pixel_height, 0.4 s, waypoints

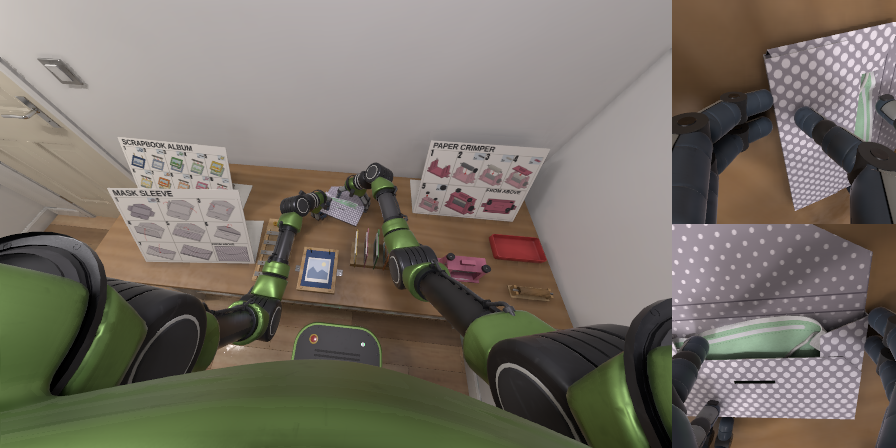R 70 802 572, -6 100 7, 90 9 -43, 120, tips 0 -68 145, 12 69 146, -12 69 146. L -48 804 525, 20 95 25, 60 -32 73, 16, tips 0 17 146, 12 -17 147, -12 -16 147. Base. Head 6 60. Camera 826, 0 87 50, 100 0 0

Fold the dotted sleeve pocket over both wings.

R351201024500500500497t500500500i500496501m500496501 L324211018499500501498t500499500i500503499m500500500 B500500500
